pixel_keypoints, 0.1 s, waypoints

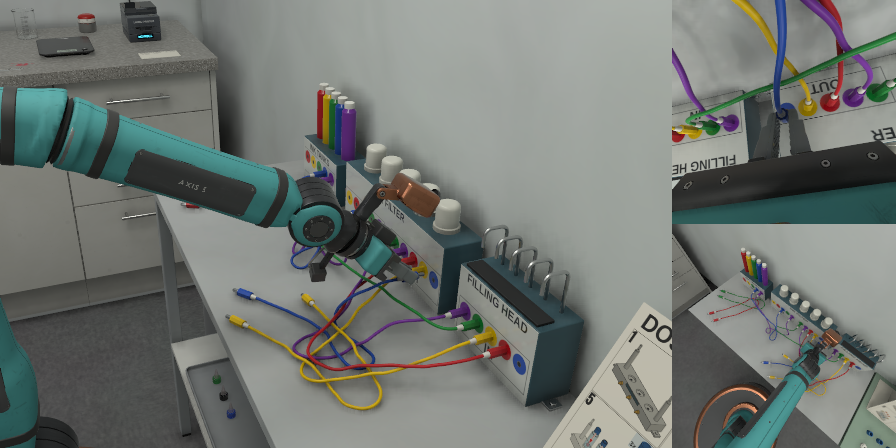R 118 82 1192, 69 45 57, -39 -43 82, 13. Camera 710, 2 -89 -46

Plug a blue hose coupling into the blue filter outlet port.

R528539507576587515571577505
